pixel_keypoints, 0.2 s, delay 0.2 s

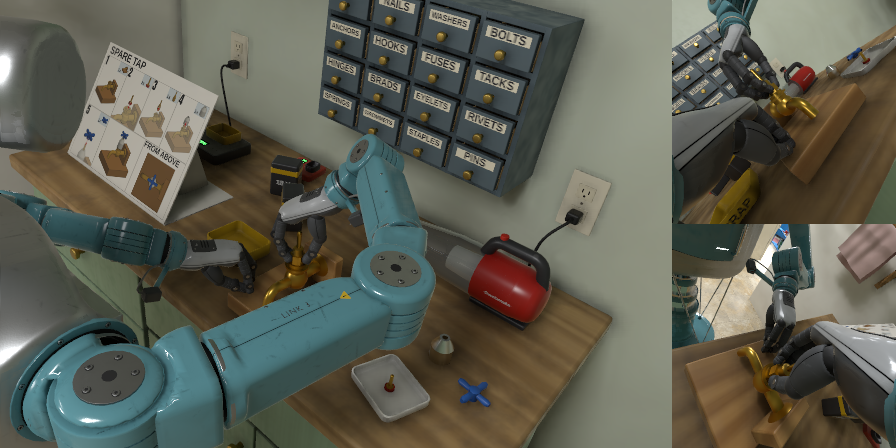R -65 53 967, -10 83 54, -96 -23 16, 16, tips 16 32 124, 24 61 124, 6 64 125. L -164 114 1007, 35 67 65, -86 50 -5, 0, tips 14 -47 122, 20 -53 126, 4 -49 125. Base. Camera 713, 11 -83 -55

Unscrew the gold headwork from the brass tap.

R468453504473542510450542497t500499500i500501500m500501500 L376534507403602506413594506t503489496i501515494m501505498 B500500500
